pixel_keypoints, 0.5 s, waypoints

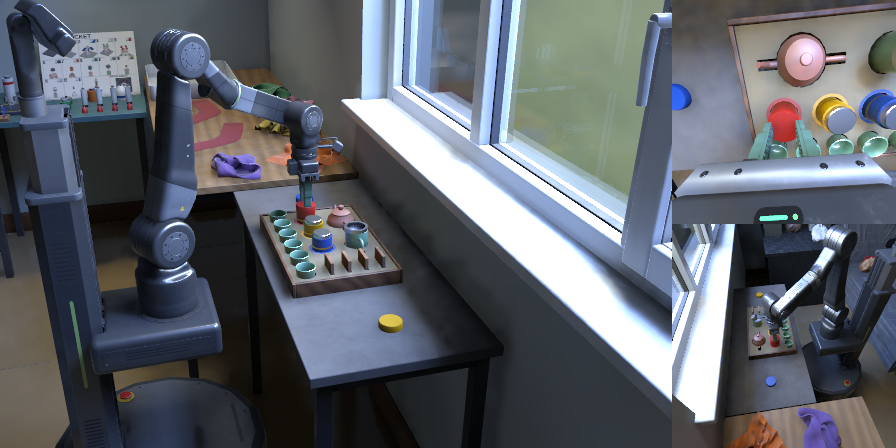R -80 -65 1930, 0 91 41, 28 39 -88, 32. Base. Camera 1584, 0 -91 -42

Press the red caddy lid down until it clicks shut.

R467384511466442510470453510 B500500500
